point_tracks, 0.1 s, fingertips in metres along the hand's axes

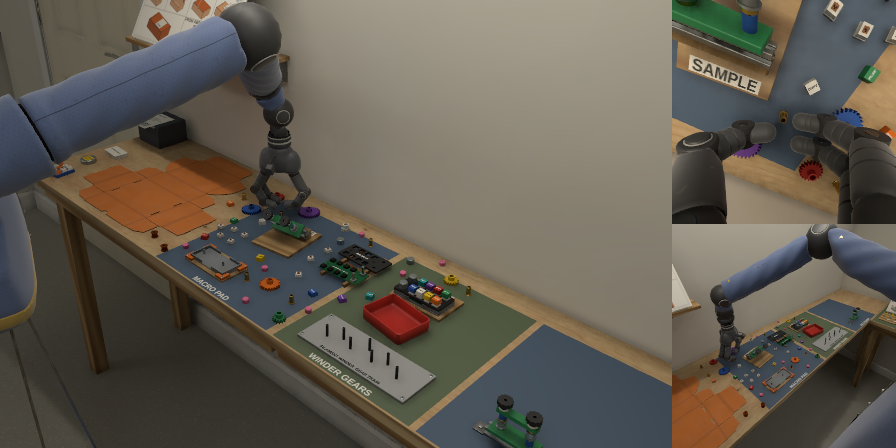R -144 -46 1867, -1 87 49, -94 -17 28, 17, tips 0 -21 158, 15 19 160, -15 19 160. Base. Camera 1699, 1 -87 -49
0: (279.3, 164.4, 1.808)
1: (287.2, 206.8, 1.862)
2: (274.2, 204.5, 1.872)
3 thumb: (0.000, -0.021, 0.158)
4 index: (0.015, 0.019, 0.160)
5 middle: (-0.015, 0.019, 0.160)
base: (0.000, 0.000, 0.000)

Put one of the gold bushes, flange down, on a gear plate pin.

0: (279.6, 169.7, 1.815)
1: (286.6, 211.7, 1.869)
2: (275.3, 209.7, 1.878)
3 thumb: (0.000, -0.017, 0.158)
4 index: (0.015, 0.016, 0.160)
5 middle: (-0.015, 0.016, 0.160)
